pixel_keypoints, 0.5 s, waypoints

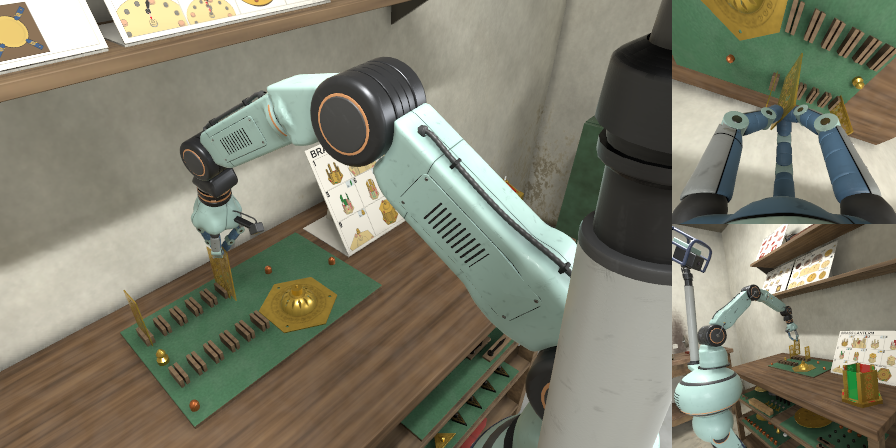R -238 49 956, -12 67 73, -83 34 -44, 0, tips 0 -9 146, 5 3 145, -6 4 145. Base. Camera 1587, -5 -82 -57

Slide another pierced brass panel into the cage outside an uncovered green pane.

R436443490449504491431510490t500520488i477486480m523486480
